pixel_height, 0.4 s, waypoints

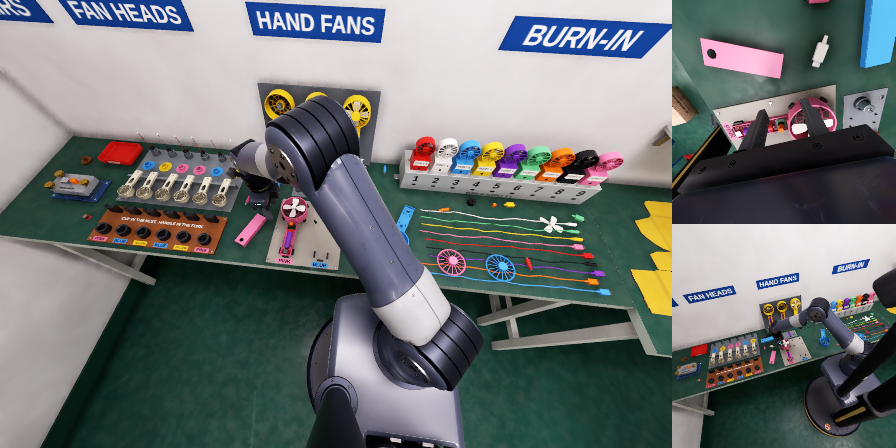R -208 660 433, 0 100 0, 4 0 100, 47. Base. Camera 743, 0 87 49, 100 0 0

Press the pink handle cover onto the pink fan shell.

R255214081500437500500 B500500500
